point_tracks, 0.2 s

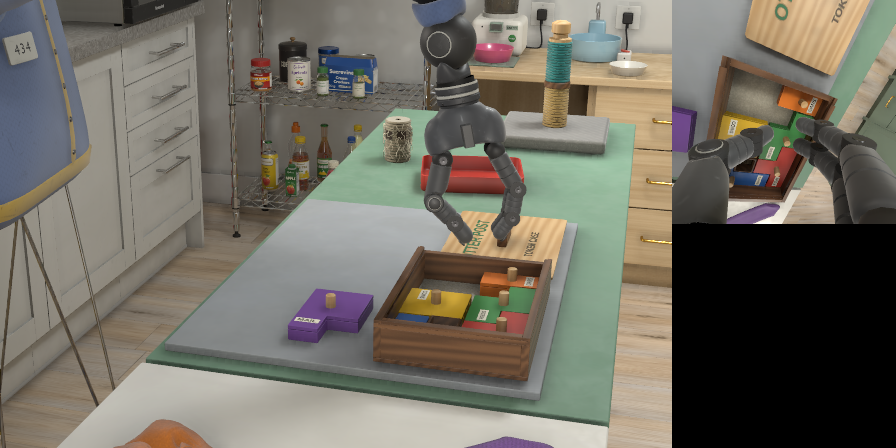R 205 3 1500, 20 96 21, 98 -19 -5, 27, tips 0 -25 177, 15 25 178, -15 23 178. Camera 643, 0 -94 -34
0: (465.5, 142.8, 1.475)
1: (464.0, 228.6, 1.501)
2: (496.5, 222.3, 1.499)
3: (0.000, -0.025, 0.177)
4: (0.015, 0.025, 0.178)
5: (-0.015, 0.023, 0.178)

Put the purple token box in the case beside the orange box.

0: (423.5, 146.8, 1.452)
1: (423.0, 233.8, 1.480)
2: (455.2, 225.2, 1.487)
4: (0.015, 0.024, 0.178)
5: (-0.015, 0.024, 0.178)
